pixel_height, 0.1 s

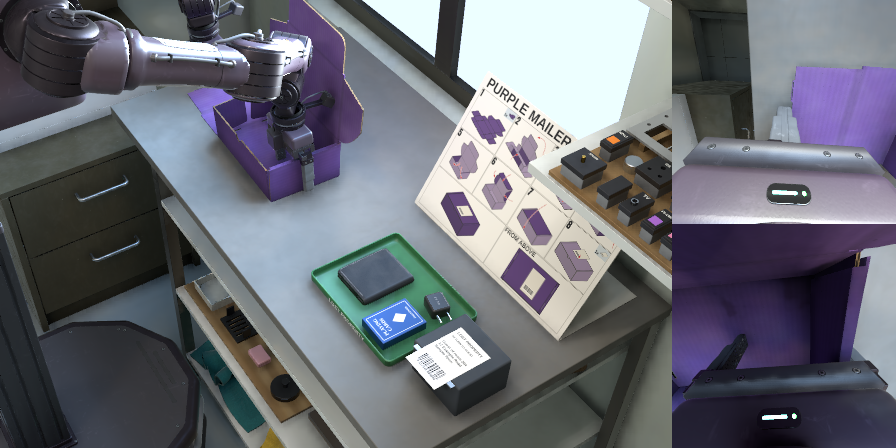R -75 1264 1471, 6 100 -1, 51 -4 -86, 109. L -264 1268 1801, 13 99 5, 50 -3 -86, 0. Base. Camera 1282, 1 69 72, 100 -1 0

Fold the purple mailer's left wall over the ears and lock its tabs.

R293171011498500498501 L217077011500500500500 B500500500
